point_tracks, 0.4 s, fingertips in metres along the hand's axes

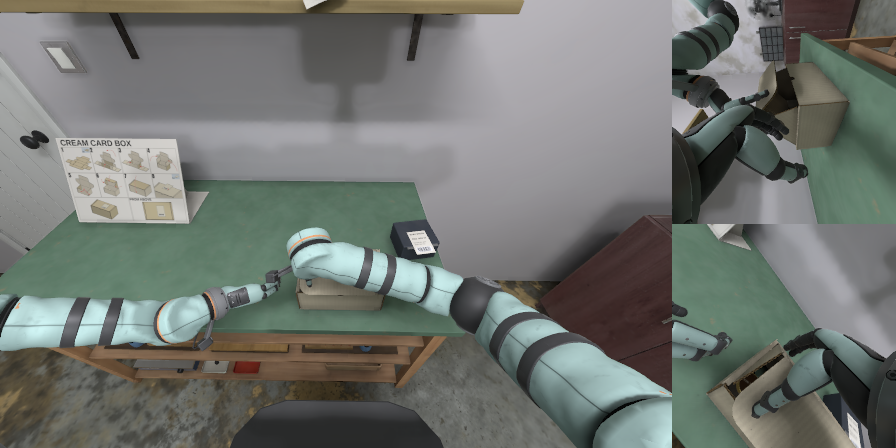R -70 104 607, -1 69 72, -18 -71 68, 81, tips 13 -7 104, 18 88 105, 3 88 105. L -177 150 610, 11 -9 99, -96 23 13, 49, tips 12 -9 105, 18 -69 106, 4 -70 105. Base. Head 1 44. Camera 1486, 0 -70 -72
0: (302.1, 233.2, 0.520)
1: (308.6, 283.1, 0.573)
2: (304.7, 249.2, 0.641)
3 thumb: (0.013, -0.007, 0.104)
4 index: (0.018, 0.088, 0.105)
5 middle: (0.003, 0.088, 0.105)
10: (239.5, 303.6, 0.492)
11: (250.9, 286.1, 0.615)
12: (276.4, 280.6, 0.606)
13 thumb: (0.012, -0.009, 0.105)
14 index: (0.018, -0.069, 0.106)
15 middle: (0.004, -0.070, 0.105)
base: (0.000, 0.000, 0.000)
head: (0.012, 0.765)

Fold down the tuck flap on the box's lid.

0: (302.2, 233.4, 0.521)
1: (308.7, 283.1, 0.574)
2: (304.7, 249.3, 0.642)
3 thumb: (0.011, -0.007, 0.104)
4 index: (0.017, 0.088, 0.104)
10: (240.5, 271.6, 0.518)
11: (250.2, 274.9, 0.637)
12: (274.8, 265.6, 0.635)
13 thumb: (0.013, -0.009, 0.105)
14 index: (0.017, -0.069, 0.106)
15 middle: (0.004, -0.070, 0.106)
